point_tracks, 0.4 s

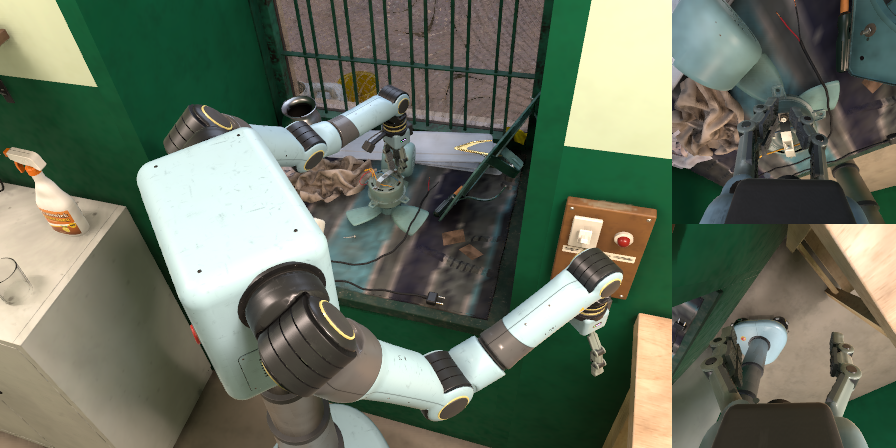R 456 235 1201, 12 67 73, 43 63 -65, 104. L 175 -160 1763, 13 67 73, 54 57 -62, 16. Camera 1342, -12 -67 -73
0: (582.8, 310.1, 1.114)
1: (551.3, 321.9, 1.242)
2: (594.7, 370.9, 1.161)
10: (394.6, 133.2, 1.674)
11: (401.1, 169.4, 1.751)
12: (393.4, 162.8, 1.774)

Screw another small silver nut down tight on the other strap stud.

0: (582.7, 310.1, 1.113)
1: (551.3, 321.8, 1.242)
2: (594.7, 370.9, 1.161)
10: (394.9, 133.2, 1.675)
11: (400.5, 168.8, 1.754)
12: (394.6, 163.4, 1.772)
